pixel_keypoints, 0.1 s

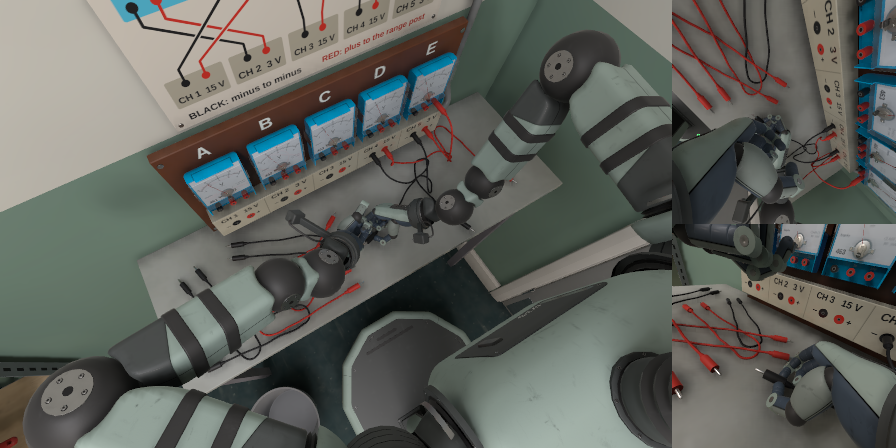R 81 30 794, -42 70 58, -70 -66 29, 1, tips 15 28 90, 16 47 91, 6 36 55, -9 34 50. L 55 -31 655, 53 -76 37, 7 -40 -92, 11, tips 14 -23 90, 15 -56 91, 5 -36 63, -9 -34 55. Base. Camera 762, -1 -38 -93

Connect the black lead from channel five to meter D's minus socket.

R569445485539510475535503475t501507497i502493496m500501498r500501499 L494549500529467496527480504t500500500i500500500m500500500r500500500
